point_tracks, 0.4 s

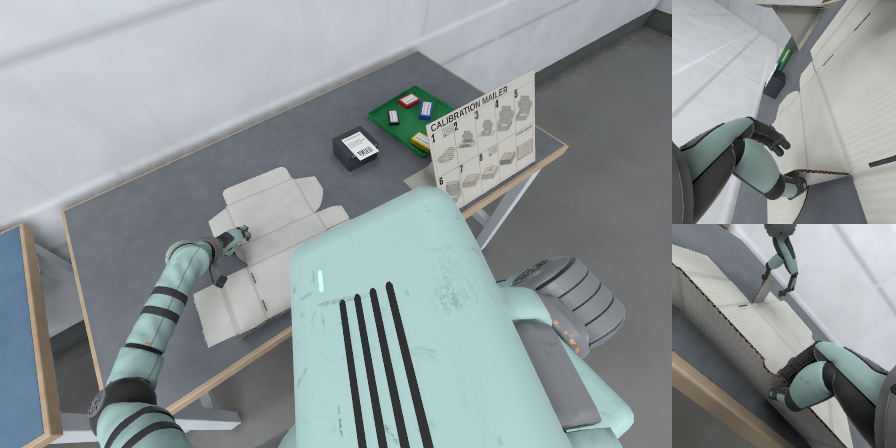R -34 171 831, -2 43 90, -50 -79 36, 0, tips 13 31 104, 17 40 104, 4 41 103. L -270 59 893, -5 28 96, -57 78 -26, 41, tips 13 -12 104, 18 -66 105, 3 -66 105. Base. Camera 842, -5 -54 -84
0: (321.3, 275.6, 0.723)
1: (323.8, 292.0, 0.827)
2: (320.1, 285.3, 0.835)
3: (0.013, 0.031, 0.104)
4: (0.017, 0.040, 0.104)
5: (0.004, 0.041, 0.103)
10: (227.1, 233.6, 0.778)
11: (231.7, 252.9, 0.885)
12: (245.7, 235.6, 0.900)
13: (0.013, -0.012, 0.104)
14: (0.018, -0.066, 0.105)
15: (0.003, -0.066, 0.105)
base: (0.000, 0.000, 0.000)

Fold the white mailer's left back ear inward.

0: (321.4, 275.7, 0.730)
1: (324.1, 292.0, 0.835)
2: (320.4, 285.5, 0.842)
3: (0.016, 0.057, 0.090)
4: (0.016, 0.026, 0.096)
5: (0.004, 0.035, 0.100)
10: (257.1, 223.7, 0.823)
11: (253.1, 247.0, 0.921)
12: (267.5, 232.8, 0.944)
13: (0.014, -0.014, 0.105)
